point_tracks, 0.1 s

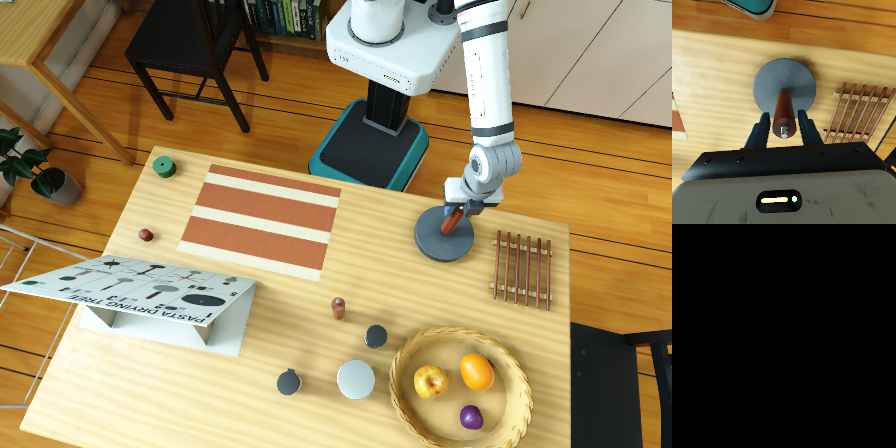R 287 -30 878, 2 38 93, 100 2 -2, 40. Base. Camera 1719, -2 -38 -93
0: (474.7, 186.2, 0.767)
1: (445.0, 209.9, 0.879)
2: (470.7, 210.4, 0.877)
base: (0.000, 0.000, 0.000)

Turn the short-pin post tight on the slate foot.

0: (474.9, 186.0, 0.766)
1: (453.7, 210.0, 0.878)
2: (462.3, 210.1, 0.877)
